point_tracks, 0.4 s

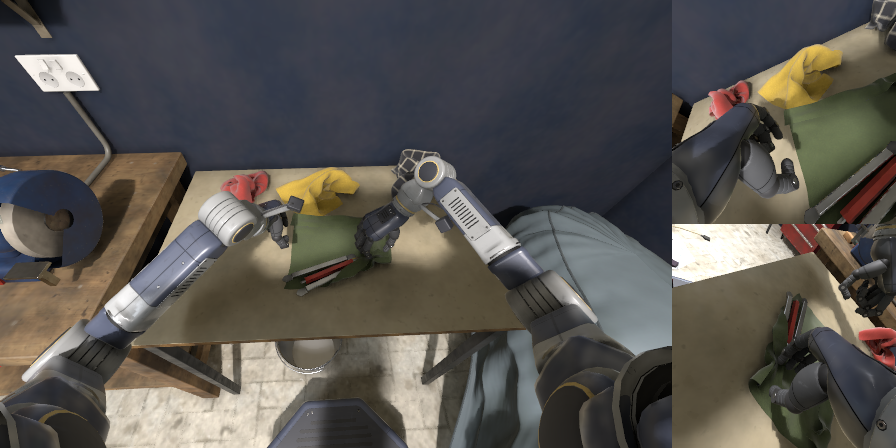R 106 68 688, 1 65 76, -95 24 -19, 33, tips 15 23 124, 21 71 125, 4 71 125, -13 71 122, -28 73 109. L -121 24 657, 26 59 76, 14 76 -64, 17, tips 17 -24 106, 17 -70 108, 6 -43 74, -10 -40 66, -22 -39 60. Base. Head -3 50. Camera 1402, 0 -64 -77
0: (382.2, 218.7, 0.597)
1: (385.7, 246.9, 0.693)
2: (366.8, 252.1, 0.683)
3: (0.015, 0.023, 0.124)
4: (0.021, 0.071, 0.125)
5: (0.004, 0.071, 0.125)
6: (-0.013, 0.071, 0.122)
7: (-0.028, 0.073, 0.109)
10: (263.4, 200.7, 0.565)
11: (286.1, 238.9, 0.645)
12: (285.7, 227.0, 0.668)
13: (0.017, -0.024, 0.106)
14: (0.017, -0.070, 0.108)
15: (0.006, -0.043, 0.074)
16: (-0.010, -0.040, 0.066)
17: (-0.022, -0.039, 0.060)
base: (0.000, 0.000, 0.000)
head: (-0.054, 0.872)

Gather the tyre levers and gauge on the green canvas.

0: (381.4, 222.6, 0.606)
1: (385.0, 249.8, 0.703)
2: (366.2, 255.0, 0.693)
4: (0.021, 0.071, 0.126)
6: (-0.013, 0.072, 0.122)
10: (263.5, 200.7, 0.565)
11: (286.1, 238.9, 0.645)
12: (285.8, 227.0, 0.668)
14: (0.017, -0.069, 0.107)
15: (0.006, -0.044, 0.074)
16: (-0.010, -0.040, 0.065)
17: (-0.021, -0.039, 0.060)
